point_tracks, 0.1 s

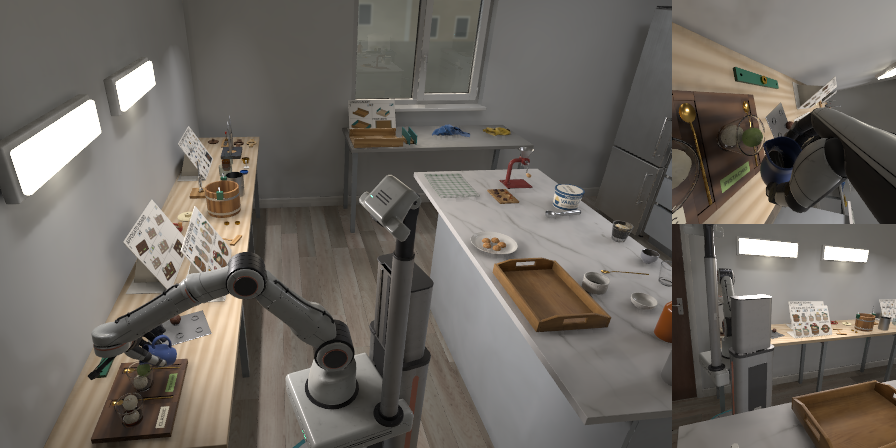R -587 427 1511, 44 59 67, -58 -38 72, 63, tips 21 25 177, 30 109 178, 6 110 178, -18 103 173, -39 117 155. Base. Camera 1242, 1 -88 -47
0: (128.9, 337.8, 1.430)
1: (160.0, 360.8, 1.482)
2: (152.4, 346.0, 1.541)
3: (0.021, 0.025, 0.177)
4: (0.030, 0.109, 0.178)
5: (0.006, 0.110, 0.178)
6: (-0.018, 0.103, 0.173)
7: (-0.039, 0.117, 0.155)
base: (0.000, 0.000, 0.000)

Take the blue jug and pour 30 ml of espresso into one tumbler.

0: (130.1, 334.7, 1.449)
1: (160.7, 355.5, 1.506)
2: (154.5, 343.6, 1.555)
3: (0.021, 0.049, 0.172)
4: (0.030, 0.096, 0.176)
5: (0.006, 0.100, 0.176)
6: (-0.018, 0.104, 0.173)
